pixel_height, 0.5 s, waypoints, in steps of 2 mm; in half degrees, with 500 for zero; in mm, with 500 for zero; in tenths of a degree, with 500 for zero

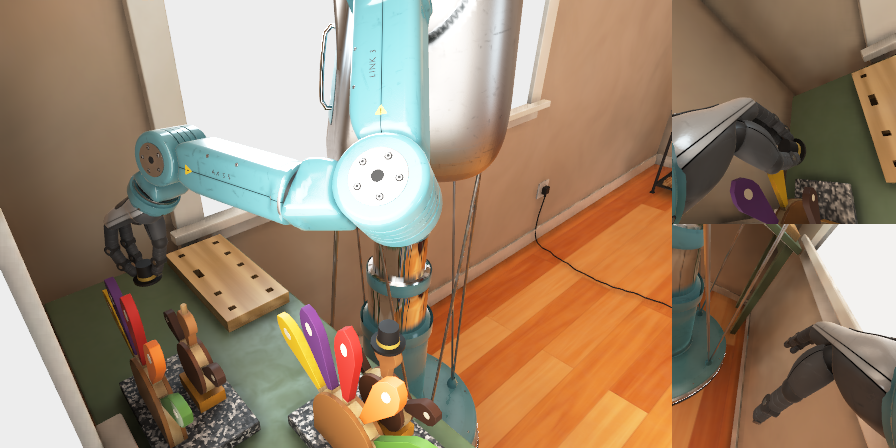R 152 644 1183, 0 100 0, -99 0 -15, 96, tips 15 -12 123, 21 106 124, 4 106 125. L -298 407 589, -1 100 -1, 95 0 -32, 18, tips 16 -29 124, 21 -61 126, 4 -62 126. Base. Camera 1336, -1 50 86, 100 2 0

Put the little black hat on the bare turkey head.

R394208346 L171267487500503499485t501488497i499507498m500504499 B500500500
